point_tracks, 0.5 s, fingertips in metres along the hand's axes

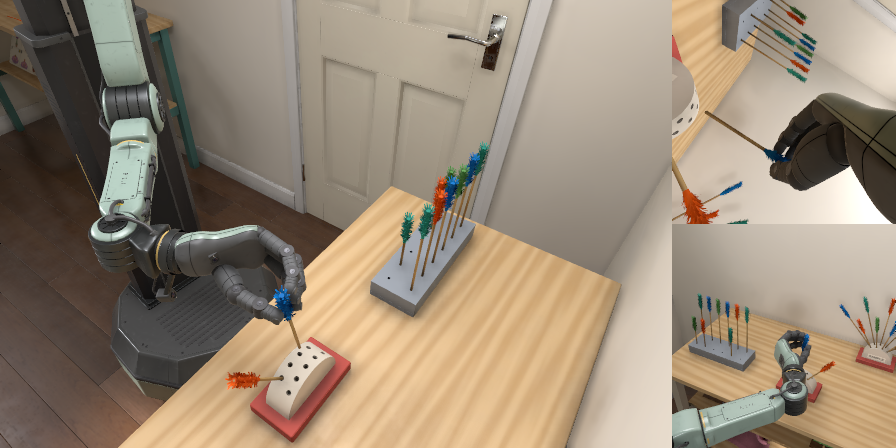R -72 110 627, 66 60 -46, 75 -53 39, 12, tips 20 40 149, 28 71 150, 5 71 150, -16 70 146. Base. Camera 1492, 1 -74 -68
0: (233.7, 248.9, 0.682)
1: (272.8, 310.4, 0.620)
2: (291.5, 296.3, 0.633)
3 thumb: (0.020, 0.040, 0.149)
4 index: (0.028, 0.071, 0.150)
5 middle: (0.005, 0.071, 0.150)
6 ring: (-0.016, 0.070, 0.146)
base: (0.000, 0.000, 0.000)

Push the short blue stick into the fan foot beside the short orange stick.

0: (228.2, 259.7, 0.678)
1: (261.7, 325.4, 0.615)
2: (274.5, 317.4, 0.621)
3 thumb: (0.020, 0.043, 0.148)
4 index: (0.027, 0.069, 0.150)
5 middle: (0.005, 0.071, 0.149)
6 ring: (-0.016, 0.069, 0.146)
